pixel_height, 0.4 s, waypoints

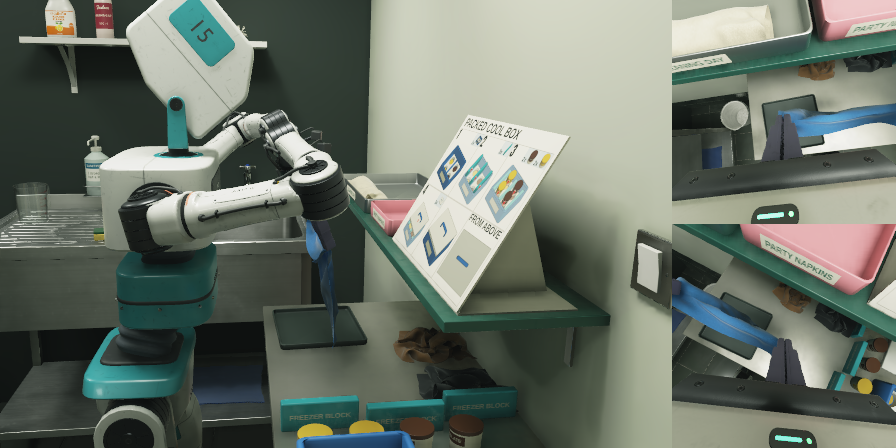R -12 378 1364, 37 91 19, 47 0 -88, 1. L -43 371 1586, 40 91 6, 14 1 -99, 2. Base. Camera 673, 0 24 97, 100 -1 0

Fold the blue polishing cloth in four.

R322247300497503506499 L312219308498501506498 B500500500
